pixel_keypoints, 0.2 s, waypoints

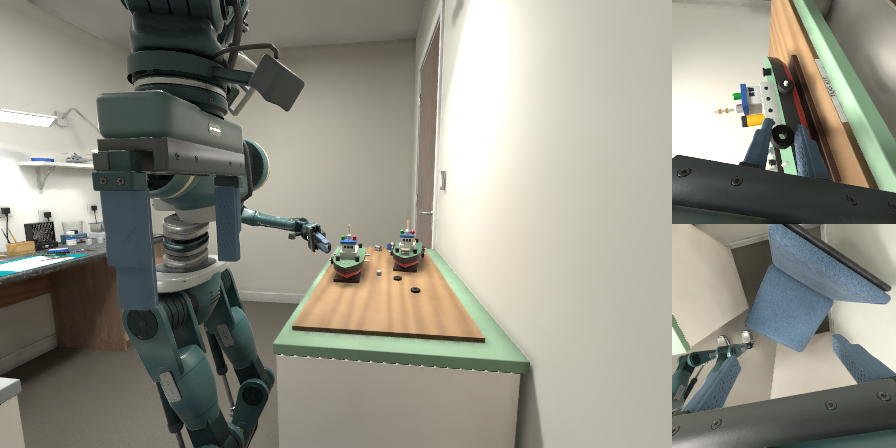R -116 33 250, 0 99 13, -13 13 -98, 110. L -37 87 1174, 54 35 -76, 8 88 47, 27. Base. Camera 330, 0 -99 -13

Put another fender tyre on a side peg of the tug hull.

R348334500 L476524502491546496491538507 B500500500
